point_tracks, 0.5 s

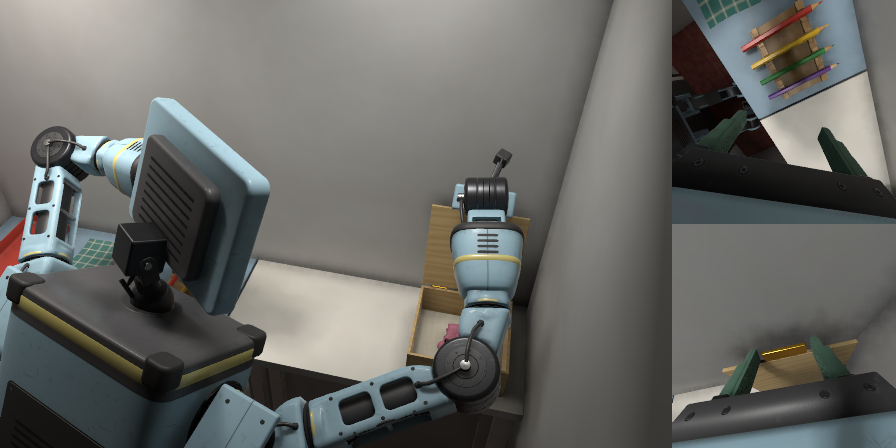R 297 -39 1253, 20 3 98, 96 17 -20, 70. L -281 87 1321, 1 77 64, 81 -38 45, 100. Base. Camera 1072, -1 -77 -64
0: (483.1, 199.8, 1.136)
1: (458.9, 199.9, 1.262)
2: (503.6, 207.3, 1.244)
10: (195.5, 220.5, 1.244)
11: (228.9, 252.6, 1.348)
12: (178.1, 275.3, 1.294)
base: (0.000, 0.000, 0.000)

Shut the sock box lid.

0: (482.7, 203.8, 1.124)
1: (461.5, 204.1, 1.250)
2: (500.3, 210.5, 1.234)
10: (195.6, 220.6, 1.244)
11: (228.9, 252.6, 1.348)
12: (178.2, 275.3, 1.294)
